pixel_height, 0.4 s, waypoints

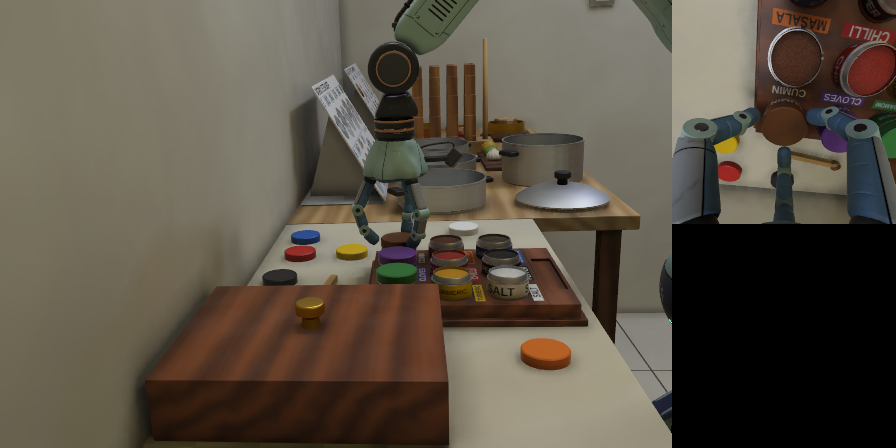R 78 299 987, -1 100 0, -46 0 -89, 58, tips 0 -38 145, 32 19 146, -30 18 146. Base. Camera 367, -2 27 96, 100 6 0

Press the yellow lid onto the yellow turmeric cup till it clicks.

R375213089500480500511t500495501i505503501m493504501 B500500500
